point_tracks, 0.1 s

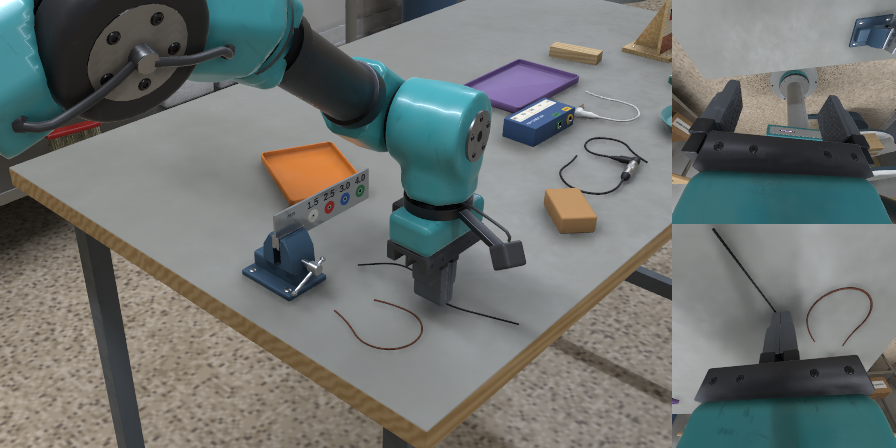R 104 68 907, 2 85 52, -69 38 -61, 0. L -208 -231 967, 1 86 52, 48 45 -75, 94. Camera 1352, -1 -86 -52
0: (437.6, 188.5, 0.844)
1: (438.0, 282.3, 0.913)
2: (426.4, 290.3, 0.901)
10: (139.2, -88.7, 0.904)
11: (169.6, 35.2, 0.924)
12: (137.4, 8.2, 1.009)

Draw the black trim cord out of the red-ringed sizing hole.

0: (437.8, 188.1, 0.845)
1: (443.9, 278.0, 0.920)
2: (420.7, 294.0, 0.895)
